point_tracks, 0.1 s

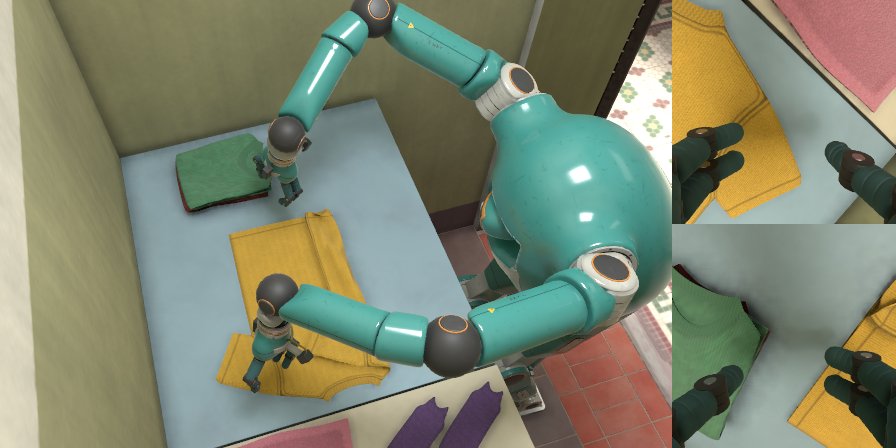R -140 -88 1547, -19 37 91, 70 70 -15, 60, tips 0 -39 145, 12 38 147, -12 38 146. L -129 284 1305, -13 70 70, -58 52 -63, 60, tips 0 39 145, 12 -38 147, -12 -37 146. Base. Camera 1340, -2 -55 -84
0: (279.3, 160.3, 1.438)
1: (261.5, 172.3, 1.553)
2: (285.5, 196.7, 1.541)
3: (0.000, -0.039, 0.145)
4: (0.012, 0.038, 0.147)
5: (-0.012, 0.038, 0.146)
10: (272.1, 334.1, 1.221)
11: (254.3, 385.0, 1.280)
12: (280.9, 357.7, 1.330)
13: (0.000, 0.039, 0.145)
14: (0.012, -0.038, 0.147)
15: (-0.012, -0.037, 0.146)
base: (0.000, 0.000, 0.000)

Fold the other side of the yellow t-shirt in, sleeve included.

0: (279.2, 160.4, 1.438)
1: (261.3, 172.3, 1.553)
2: (285.4, 196.8, 1.541)
10: (272.0, 334.1, 1.221)
11: (254.2, 385.1, 1.280)
12: (281.0, 357.7, 1.330)
15: (-0.012, -0.038, 0.146)
base: (0.009, 0.000, 0.005)
